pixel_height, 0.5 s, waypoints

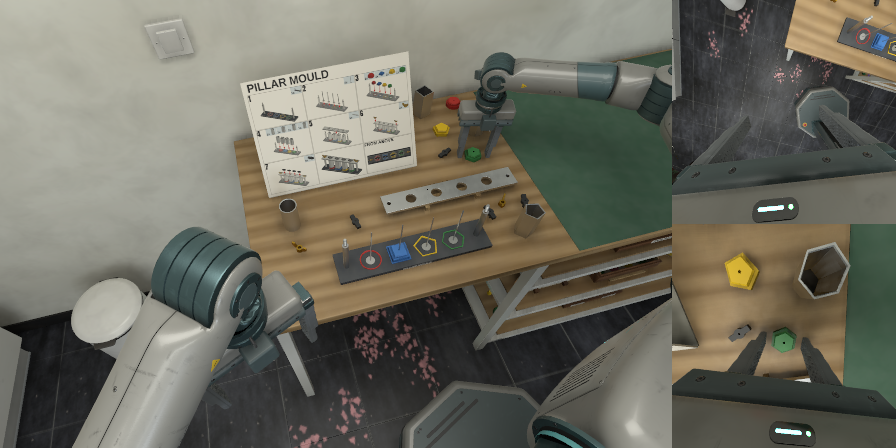R 343 880 814, 1 100 0, 100 -1 -4, 65. L -121 567 155, 0 100 0, 79 0 62, 128. Base. Camera 897, -4 83 55, 100 5 0

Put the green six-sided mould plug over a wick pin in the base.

R473151017500500501467 L266363330500500500500 B500501500
